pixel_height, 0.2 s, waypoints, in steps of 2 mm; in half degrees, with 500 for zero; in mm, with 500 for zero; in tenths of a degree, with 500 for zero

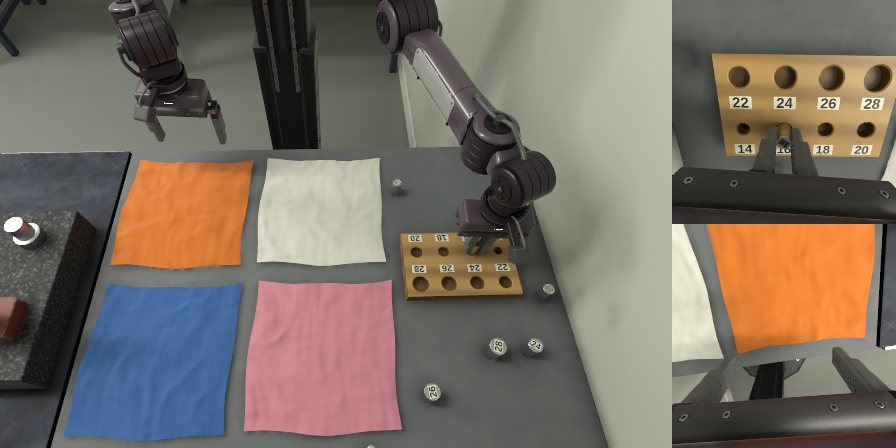R -275 603 534, 0 100 0, -100 0 5, 110. L 263 675 336, 0 100 1, -100 0 5, 15. Base. Camera 1626, 1 87 49, 100 -1 0

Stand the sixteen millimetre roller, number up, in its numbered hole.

R190135511500500500500 L474245473499500500493 B500500500
